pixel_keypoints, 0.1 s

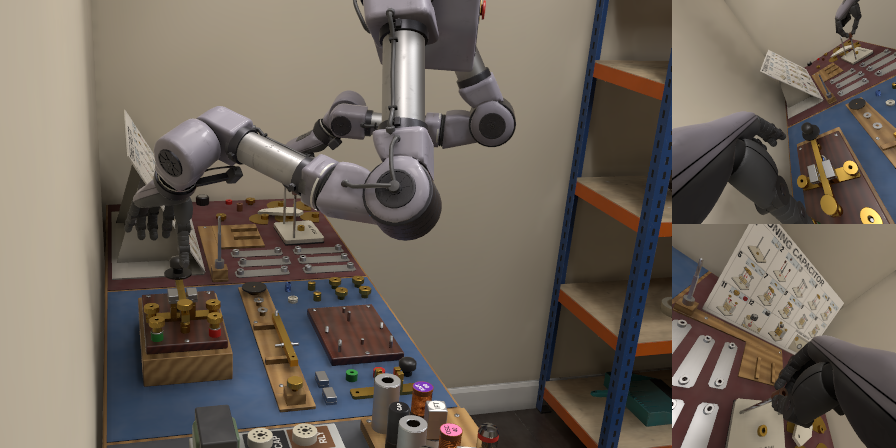R -94 -87 1913, -8 88 48, -98 -15 12, 7, tips 16 36 123, 21 56 124, 5 58 125, -12 43 56, -28 41 50. L -268 35 1355, -7 92 38, 50 37 -79, 96, tips 15 12 123, 26 -105 124, 5 -106 125, -16 -106 122, -40 -102 103. Base. Camera 721, 5 -94 -34

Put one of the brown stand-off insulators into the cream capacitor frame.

R462373501462446501454444501t502521491i499489496m500489495r500500500l500500500 L336428500 B500500500
